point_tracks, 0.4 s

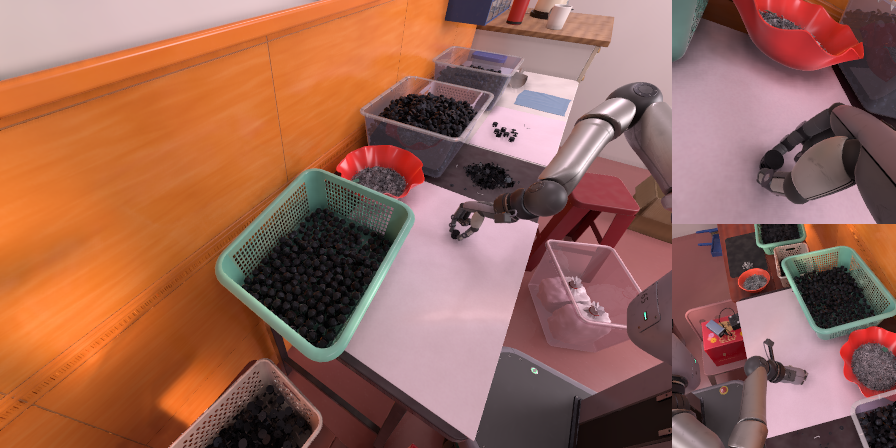R 298 20 730, -34 76 56, -40 -65 64, 7, tips 12 25 104, 13 53 105, 6 37 59, -8 35 52. Camera 556, 0 -70 -71
0: (486.0, 191.7, 0.664)
1: (459.3, 235.1, 0.721)
2: (451.9, 227.6, 0.739)
3: (0.012, 0.025, 0.104)
4: (0.013, 0.053, 0.105)
5: (0.006, 0.037, 0.059)
6: (-0.008, 0.035, 0.052)

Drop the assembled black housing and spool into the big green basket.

0: (489.1, 185.5, 0.651)
1: (460.6, 229.2, 0.711)
2: (455.1, 223.7, 0.724)
3: (0.013, 0.027, 0.104)
4: (0.013, 0.050, 0.105)
5: (0.006, 0.036, 0.059)
